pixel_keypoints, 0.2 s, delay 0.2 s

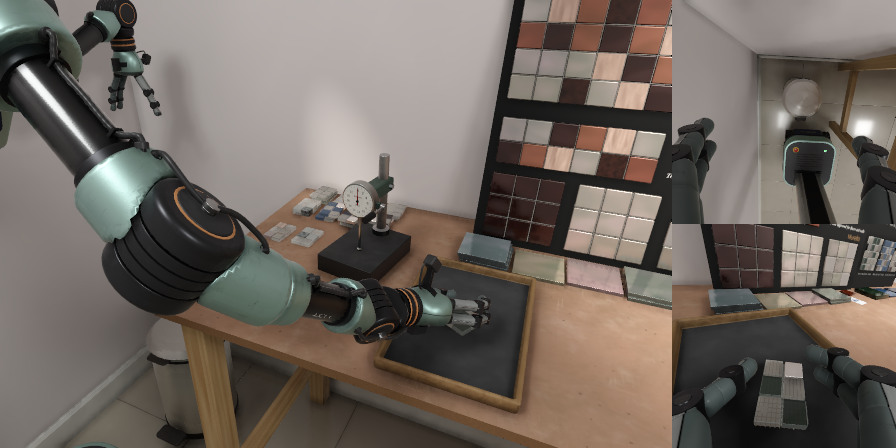R 225 135 797, 77 5 64, 62 21 -76, 50, tips 0 -35 145, 12 28 145, -12 37 147. L -546 -318 1246, 0 88 47, 91 20 -37, 126, tips 0 75 145, 12 -74 147, -12 -74 147. Camera 544, 0 -88 -47

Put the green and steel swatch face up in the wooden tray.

R597572484619559496663581475t500491500i500515502m500506499 L291256500321329500281321500
